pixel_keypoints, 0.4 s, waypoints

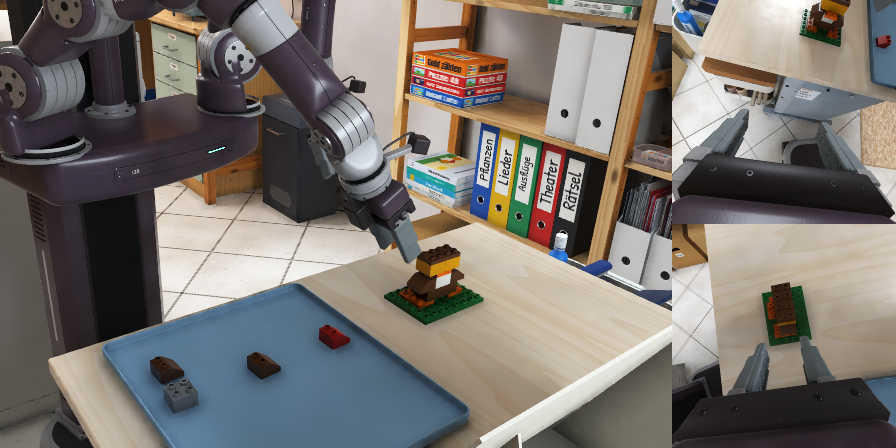R 92 30 979, 37 69 62, 59 33 -73, 45. L 25 -111 1305, 32 94 -15, -79 17 -59, 94. Base. Camera 537, 4 -91 -41

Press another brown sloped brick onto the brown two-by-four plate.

R465450460496534455513563444 L493332500489420500534410500 B500500500
